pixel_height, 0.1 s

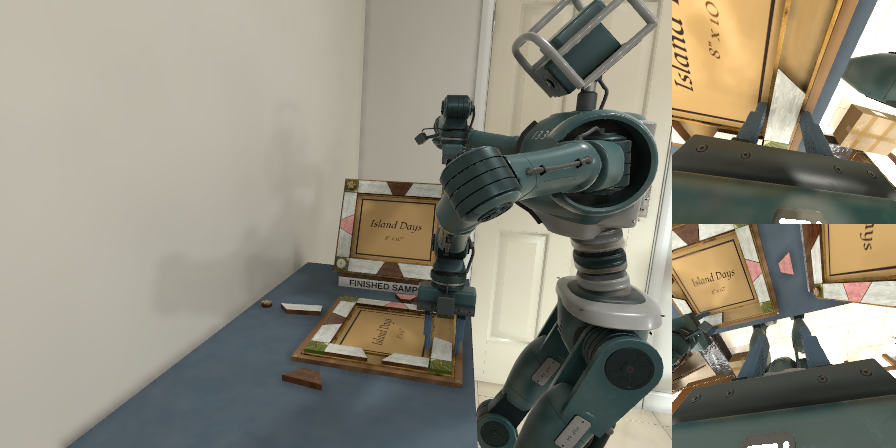R 291 123 1170, 0 100 0, 26 0 96, 44. L 230 401 887, 0 100 0, 97 0 -26, 48. Base. Camera 430, 1 18 98, 100 -4 0

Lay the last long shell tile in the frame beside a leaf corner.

R449192307 L438333048499505500500 B500500500
